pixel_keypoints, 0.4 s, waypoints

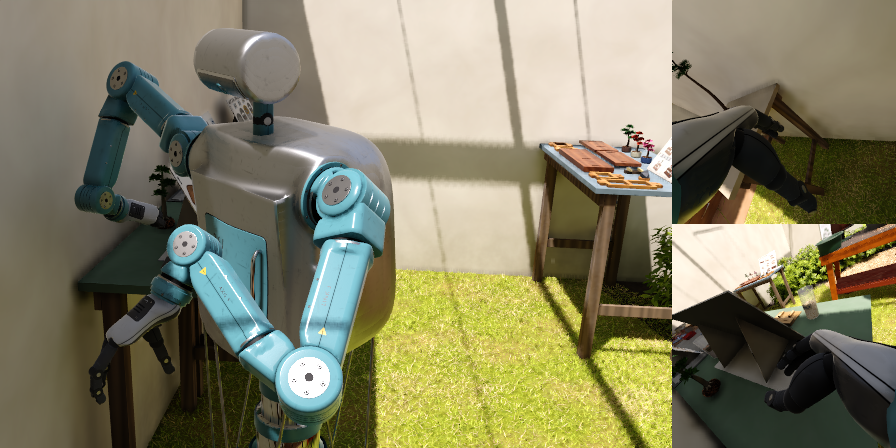R -503 -17 1778, -26 17 95, 95 20 22, 37, tips 15 21 124, 21 73 126, 4 73 125. L -313 241 1055, -3 95 30, 74 -18 65, 96, tips 15 12 123, 21 -106 124, 4 -106 125. Base. Camera 678, 4 -95 -30

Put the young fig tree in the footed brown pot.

R327490565304492551324487559t500501500m500499500 L295624500333712500263748500 B500500500
